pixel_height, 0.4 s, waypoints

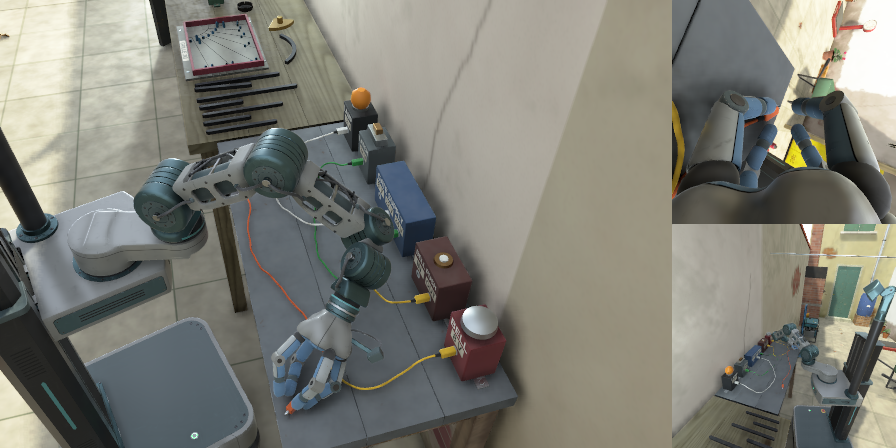R -77 952 515, -49 57 -66, -81 -58 10, 36, tips 0 -28 158, 27 0 157, 0 27 158, -27 0 157. Camera 990, 0 71 70, 100 0 0

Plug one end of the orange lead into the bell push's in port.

R294397024500500500478t500509500i493500500m500492500r508500500
